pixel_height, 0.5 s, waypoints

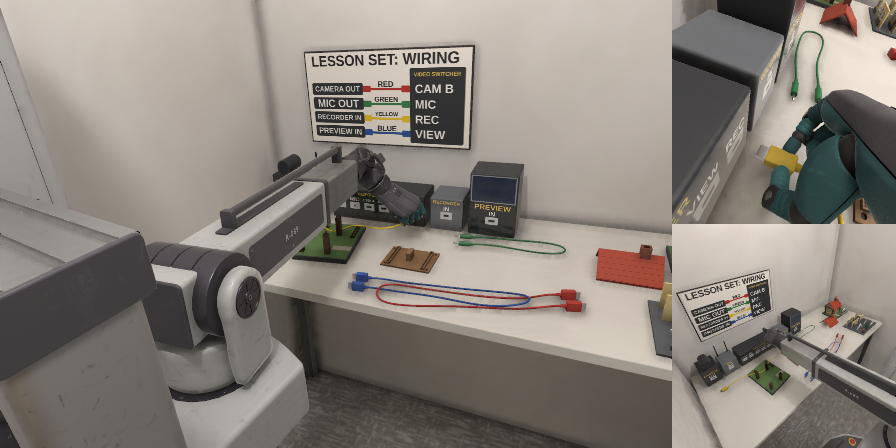R 157 558 1169, 14 92 37, 87 7 -49, 0, tips 18 34 105, 18 60 105, 7 33 70, -8 29 64, -17 31 56. Base. Camera 596, -3 43 90, 100 8 0

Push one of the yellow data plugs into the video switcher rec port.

R411216038502493499500t501508495i502491495m500500500r500500499l500500500
